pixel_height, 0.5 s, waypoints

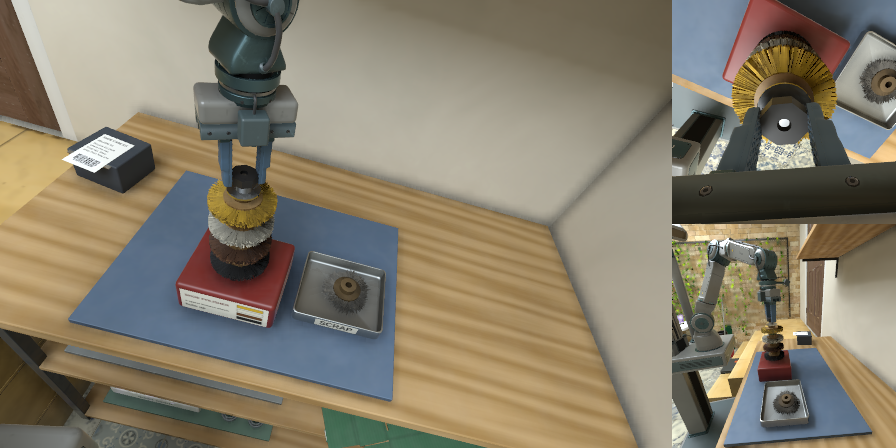R -59 318 385, 0 100 0, 92 0 38, 35. Camera 605, 16 70 70, 98 -22 0

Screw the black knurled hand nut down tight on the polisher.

R243174287499514500515
